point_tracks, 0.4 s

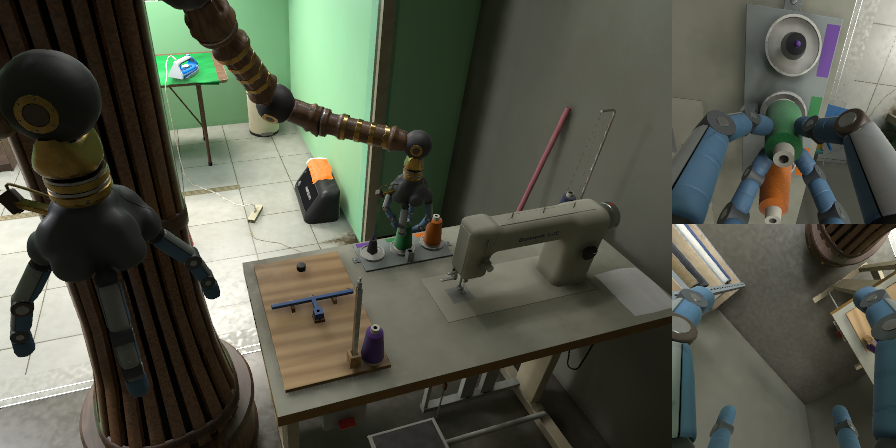R -265 112 604, -3 80 60, 89 -24 37, 195, tips 0 -110 179, 109 0 179, 0 109 179, -109 0 179. L 220 4 1528, -3 80 59, -94 -23 26, 40, tips 0 30 179, 30 -1 179, 0 -30 179, -29 0 179. Base. Camera 1010, 3 -80 -60
0: (97.4, 237.6, 0.533)
1: (24.6, 342.0, 0.564)
2: (208.2, 287.7, 0.644)
3: (0.000, -0.110, 0.179)
4: (0.109, 0.000, 0.179)
5: (0.000, 0.109, 0.179)
6: (-0.109, 0.000, 0.179)
10: (409.3, 192.4, 1.457)
11: (395.4, 222.2, 1.536)
12: (413.9, 226.6, 1.520)
13: (0.000, 0.030, 0.179)
14: (0.030, -0.001, 0.179)
15: (0.000, -0.030, 0.179)
16: (-0.029, 0.000, 0.179)
base: (0.000, 0.000, 0.000)

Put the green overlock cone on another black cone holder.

0: (96.7, 237.5, 0.532)
1: (24.1, 342.0, 0.564)
2: (207.8, 287.6, 0.644)
10: (408.9, 193.8, 1.460)
11: (397.4, 224.0, 1.537)
12: (411.4, 227.3, 1.526)
13: (0.000, 0.016, 0.172)
14: (0.008, 0.000, 0.168)
15: (0.000, -0.010, 0.169)
16: (-0.007, 0.001, 0.168)
